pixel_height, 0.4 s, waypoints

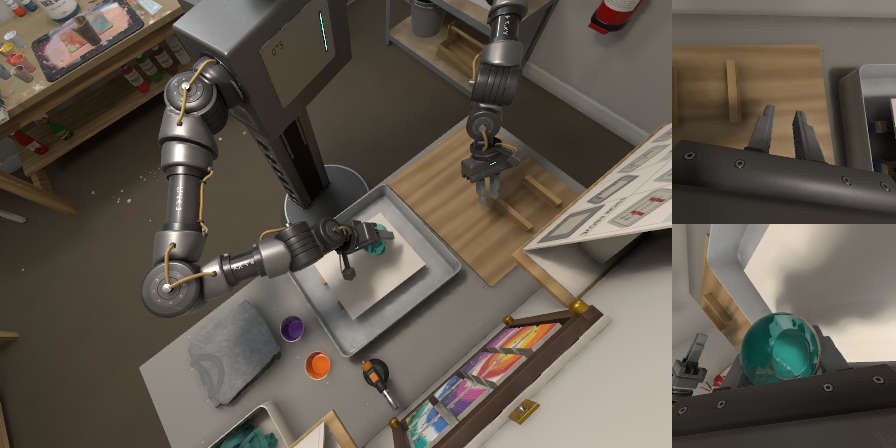R 11 783 262, 60 77 20, -77 63 -11, 60. L 304 771 367, 20 82 -54, -94 0 -35, 24. Base. Camera 915, -13 92 37, 99 14 0

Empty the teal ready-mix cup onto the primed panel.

R381243132536538495499 L487195145 B500500501
